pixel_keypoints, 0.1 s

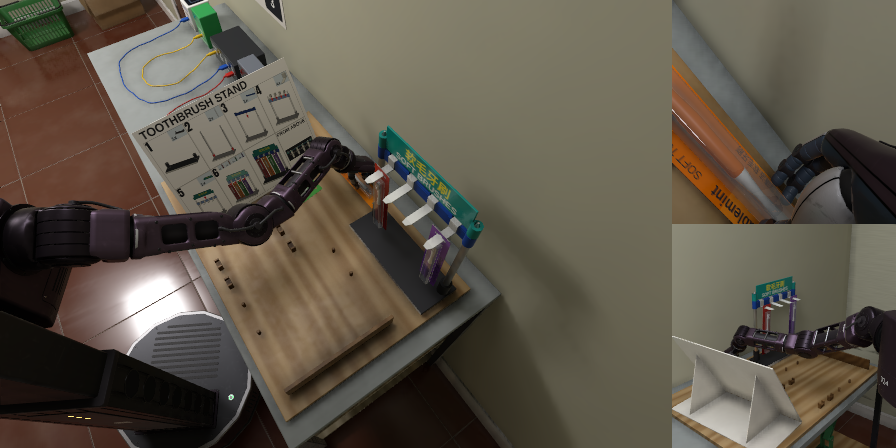R 77 -119 1075, 16 65 75, 83 -50 25, 23, tips 13 20 104, 20 60 105, 5 52 105, -8 34 52, -18 33 47. Base. Camera 893, -4 -51 -86

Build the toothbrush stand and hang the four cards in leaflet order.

R521381486522434489530428486t502520494i499488497m499490495r500500499l501500498 B500500500
